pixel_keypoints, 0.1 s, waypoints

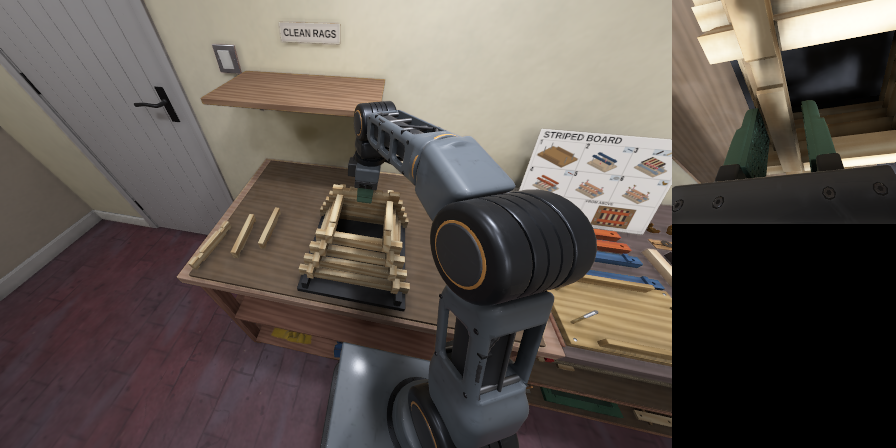R 78 -82 594, 0 67 74, -20 73 -66, 32. Base. Camera 1398, 0 -67 -74

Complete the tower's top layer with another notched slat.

R533378469529434474527453473 B500500499
